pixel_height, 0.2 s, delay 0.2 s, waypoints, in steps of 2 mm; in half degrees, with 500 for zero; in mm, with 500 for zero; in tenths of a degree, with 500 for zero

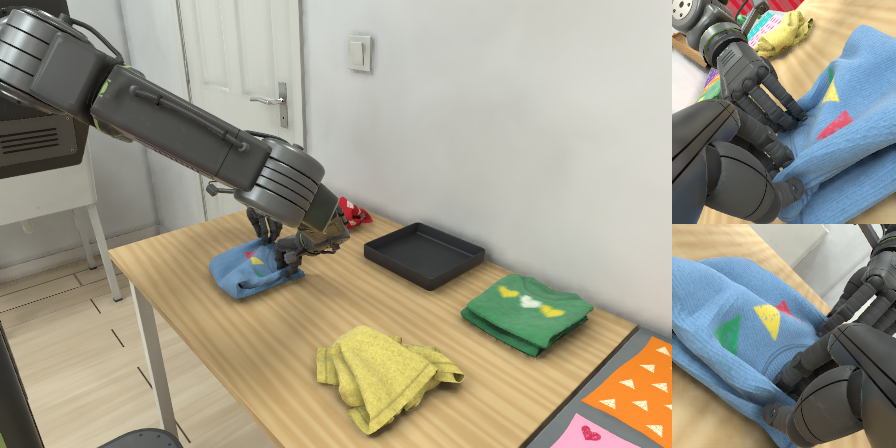R -112 532 905, -14 98 16, -63 -21 75, 1, tips 14 35 103, 18 49 106, 4 48 105, -11 42 103, -23 43 92. L -172 503 1006, 13 98 -16, -62 21 76, 0, tips 14 -36 102, 18 -49 105, 3 -48 105, -11 -43 103, -23 -45 92. Base. Camera 1311, 0 42 91, 100 1 0

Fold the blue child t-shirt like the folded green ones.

R286272389500500500499t501517493i499487494m500495498r500500500l500501500 L265243398500500500500t502485493i499511496m501506497r500499500l500499500 B500501500
